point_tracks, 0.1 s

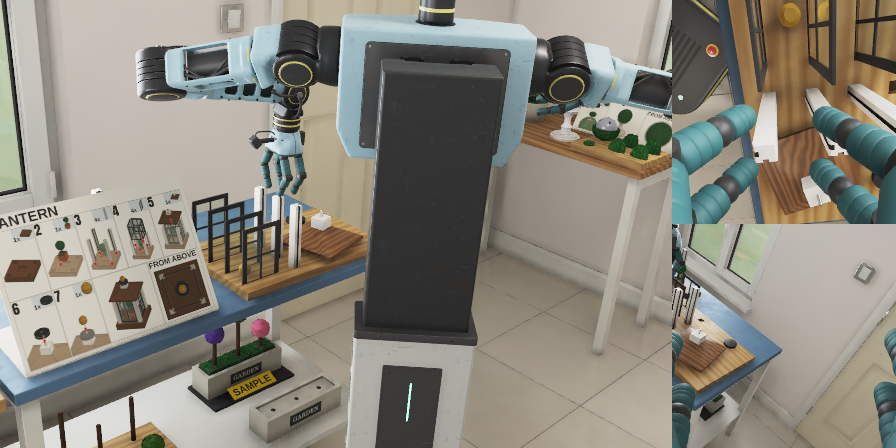R 486 -317 1846, -94 -6 33, 27 -73 63, 112, tips 19 -66 131, 19 66 131, -19 66 131, -19 -66 131. L -123 -87 1788, -11 91 41, -60 -39 70, 31, tips 18 24 131, 19 -24 131, -19 -24 131, -19 24 131. Base. Camera 879, 5 -91 -41
0: (598.7, 86.9, 1.806)
1: (541.3, 104.6, 1.805)
2: (547.3, 69.2, 1.887)
3: (0.019, -0.066, 0.131)
4: (0.019, 0.066, 0.131)
5: (-0.019, 0.066, 0.131)
6: (-0.019, -0.066, 0.131)
10: (284.5, 133.6, 1.739)
11: (273.9, 180.3, 1.806)
12: (286.6, 188.4, 1.770)
13: (0.018, 0.024, 0.131)
14: (0.019, -0.024, 0.131)
15: (-0.019, -0.024, 0.131)
16: (-0.019, 0.024, 0.131)
base: (0.000, 0.000, 0.000)

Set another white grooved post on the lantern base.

0: (598.8, 87.0, 1.806)
1: (541.4, 104.6, 1.805)
2: (547.4, 69.2, 1.887)
10: (292.9, 143.9, 1.748)
11: (282.3, 191.2, 1.811)
12: (296.7, 198.4, 1.777)
14: (0.019, -0.024, 0.130)
